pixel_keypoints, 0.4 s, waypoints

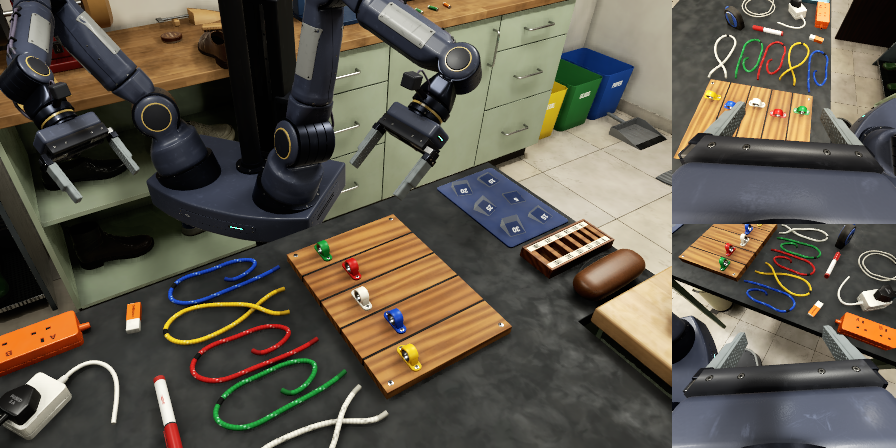R -417 -78 929, 60 80 6, -56 47 -68, 110. L 73 -83 879, -61 79 8, -58 -51 64, 110. Camera 1558, -1 -77 -64

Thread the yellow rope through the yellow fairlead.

R243352524311412507246457532 L562341476524427491543450507
